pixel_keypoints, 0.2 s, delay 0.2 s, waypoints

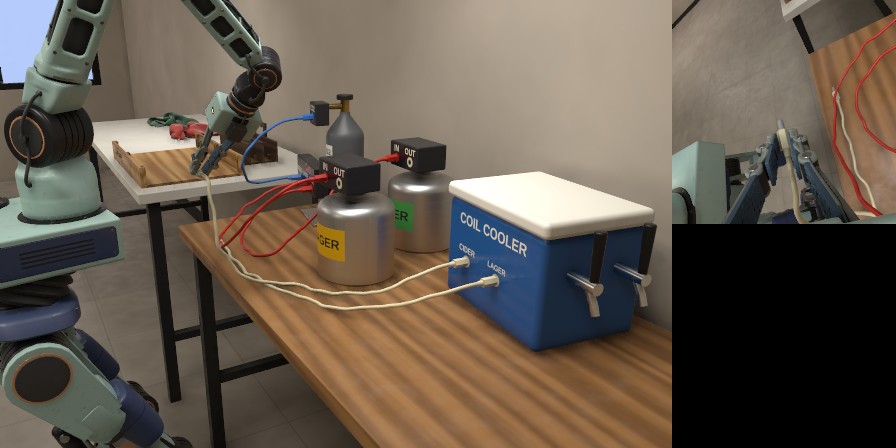R -295 -127 1302, -56 62 56, 77 15 62, 17. Base. Camera 542, -1 -95 -32

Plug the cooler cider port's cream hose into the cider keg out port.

R420327428391388443400391434 B500500500
